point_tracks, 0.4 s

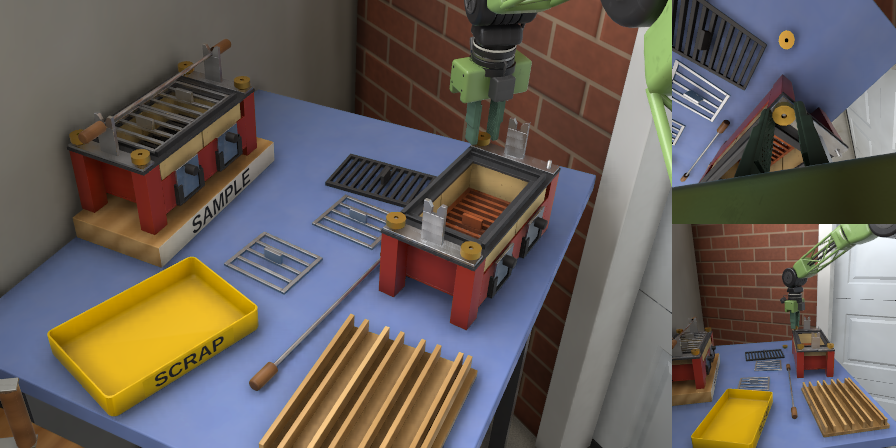R 231 -133 1289, -1 80 60, 93 -21 30, 26. Base. Camera 797, 1 -80 -60
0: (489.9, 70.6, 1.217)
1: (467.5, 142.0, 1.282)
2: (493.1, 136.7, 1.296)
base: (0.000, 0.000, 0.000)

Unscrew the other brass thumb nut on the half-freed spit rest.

0: (489.9, 70.5, 1.217)
1: (476.3, 141.4, 1.284)
2: (484.4, 137.1, 1.295)
